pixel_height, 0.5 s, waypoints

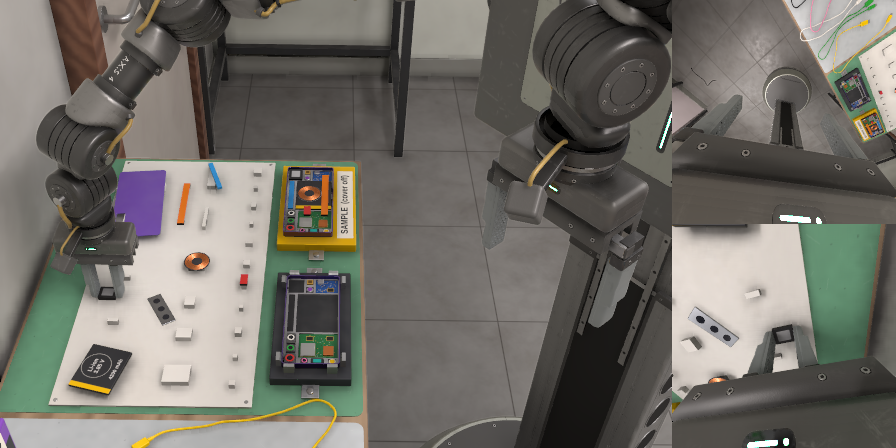R -343 943 898, 0 100 0, -100 0 3, 27. L 189 512 513, 0 100 0, -63 0 77, 110. Base. Camera 957, 1 67 74, 100 -1 0

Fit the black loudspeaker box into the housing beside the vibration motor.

R105279033500500500498 L545270445 B500500501
